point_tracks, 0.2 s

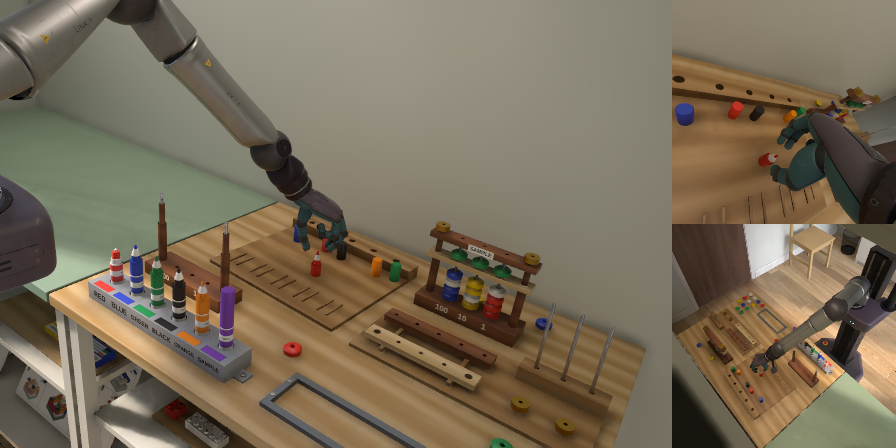R -37 42 1173, -11 90 42, 96 -1 28, 33, tips 15 23 124, 24 71 125, 6 70 125, -10 41 66, -21 40 59. Base. Camera 616, 11 -90 -42
0: (323.0, 189.6, 1.122)
1: (304.8, 243.6, 1.165)
2: (329.4, 243.0, 1.180)
3: (0.015, 0.023, 0.124)
4: (0.024, 0.071, 0.125)
5: (0.006, 0.070, 0.125)
6: (-0.010, 0.041, 0.066)
7: (-0.021, 0.040, 0.059)
base: (0.000, 0.000, 0.000)

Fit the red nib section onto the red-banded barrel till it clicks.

0: (322.9, 200.1, 1.133)
1: (304.8, 253.1, 1.176)
2: (329.3, 252.6, 1.190)
4: (0.024, 0.070, 0.125)
5: (0.006, 0.071, 0.125)
